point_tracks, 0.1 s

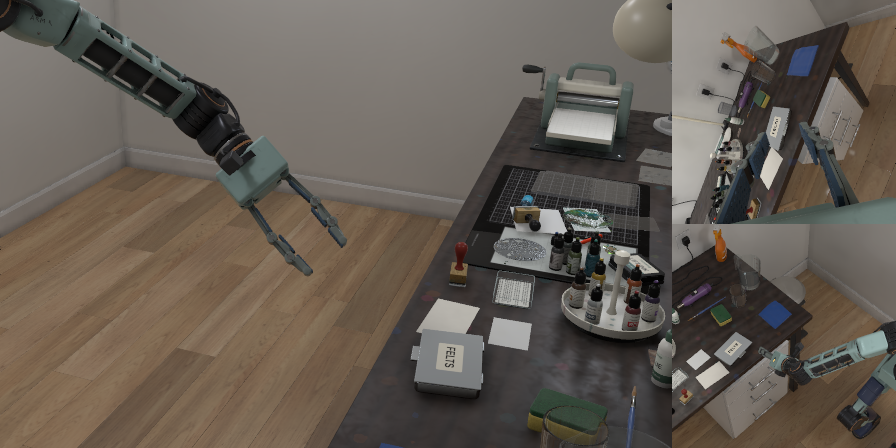R -26 37 1257, 65 75 -12, -76 64 -12, 55. Camera 721, 4 -91 -40
0: (265.8, 188.0, 1.271)
1: (336.5, 231.7, 1.261)
2: (298.2, 264.0, 1.252)

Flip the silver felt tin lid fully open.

0: (289.5, 200.0, 1.263)
1: (355.0, 250.1, 1.259)
2: (323.6, 275.2, 1.259)
